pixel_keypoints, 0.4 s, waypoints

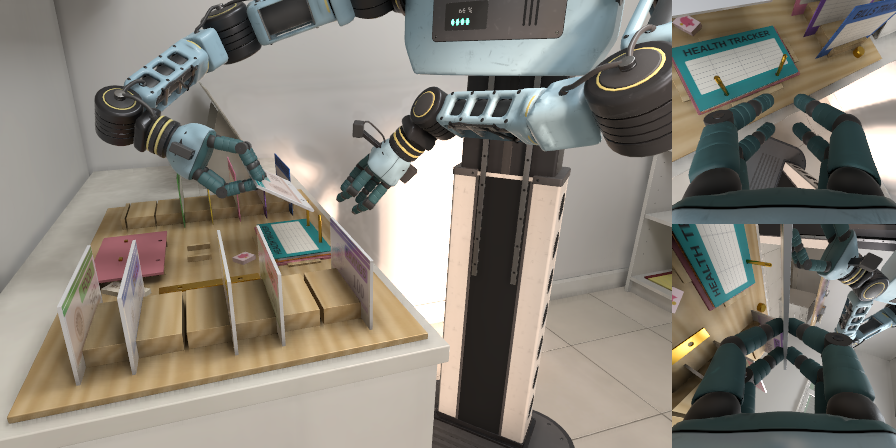R -127 -70 731, 90 42 12, 43 -88 -17, 0, tips 19 -5 129, 19 8 130, -19 8 130, -19 -5 130. L 30 -51 875, -61 57 55, 20 -57 80, 19, tips 19 18 131, 19 -18 131, -19 -18 131, -19 18 131. Base. Camera 1140, -2 -94 -34

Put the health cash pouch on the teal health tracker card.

R365439600435463590436447587t500530476i500455452m500455452r500544453 L558396500517449503513467497t500500500i500500500m500500500r500500499 B500500500
